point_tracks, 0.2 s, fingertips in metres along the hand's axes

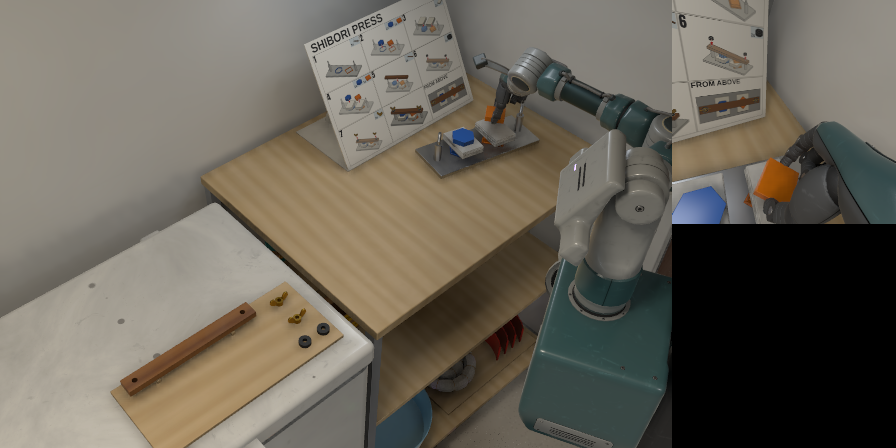R 367 -259 1801, -19 66 73, 24 -69 68, 24, tips 15 20 124, 15 73 125, 6 45 62, -10 42 56, -22 42 51. Base. Camera 1179, 0 -71 -70
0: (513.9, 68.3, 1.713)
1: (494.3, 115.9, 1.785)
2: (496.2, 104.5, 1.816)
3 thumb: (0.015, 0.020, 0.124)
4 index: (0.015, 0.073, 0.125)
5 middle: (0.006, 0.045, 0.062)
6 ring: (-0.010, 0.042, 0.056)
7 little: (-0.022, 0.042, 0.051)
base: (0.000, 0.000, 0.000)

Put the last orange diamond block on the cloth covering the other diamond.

0: (515.7, 70.5, 1.724)
1: (496.2, 115.6, 1.802)
2: (498.2, 108.3, 1.822)
3 thumb: (0.016, 0.037, 0.121)
4 index: (0.017, 0.055, 0.121)
6 ring: (-0.010, 0.042, 0.057)
7 little: (-0.021, 0.042, 0.051)
